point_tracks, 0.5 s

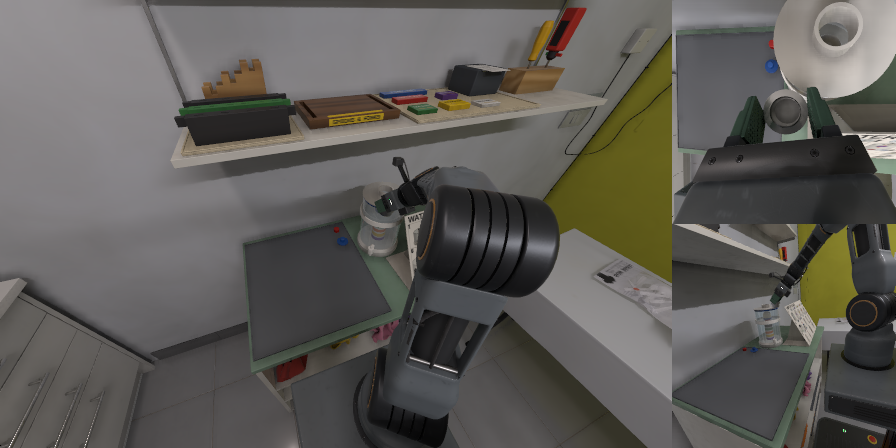R 163 -65 709, -33 13 93, 87 -34 36, 53. Base. Camera 744, 0 -73 -68
0: (411.1, 192.4, 0.597)
1: (377.2, 205.9, 0.696)
2: (395.2, 198.9, 0.722)
base: (0.000, 0.000, 0.000)

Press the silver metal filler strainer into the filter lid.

0: (407.4, 164.0, 0.649)
1: (380.2, 178.1, 0.758)
2: (396.9, 174.7, 0.773)
